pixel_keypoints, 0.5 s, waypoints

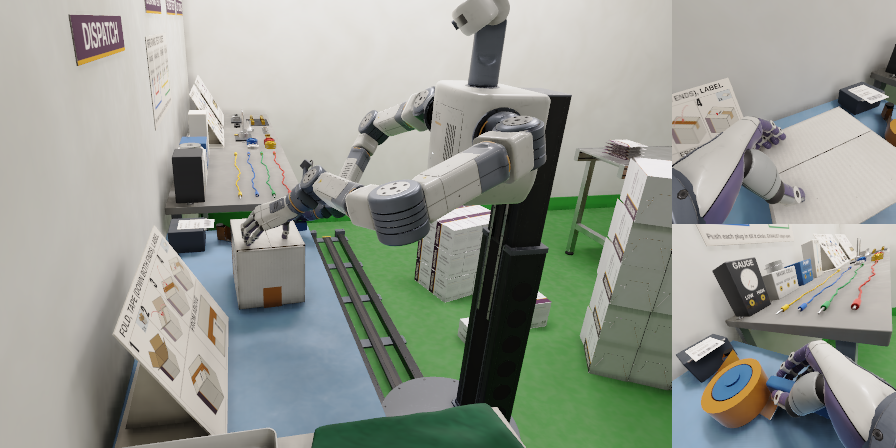R -202 7 1686, -75 65 -11, -48 -43 76, 17, tips 15 30 125, 21 63 126, 5 61 125, -12 57 122, -28 58 109. L -179 27 1257, -20 67 71, 97 3 24, 78, tips 15 -1 125, 21 -93 125, 4 -94 125, -13 -93 122, -28 -95 107. Base. Camera 702, 3 -92 -38

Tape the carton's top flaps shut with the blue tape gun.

R468442492445481496441476488t503531487i499482494m500492496r501494498l500500500 L434471502450521503410519502t495504498i500500500m500500500r498498500l500500500 B500500500
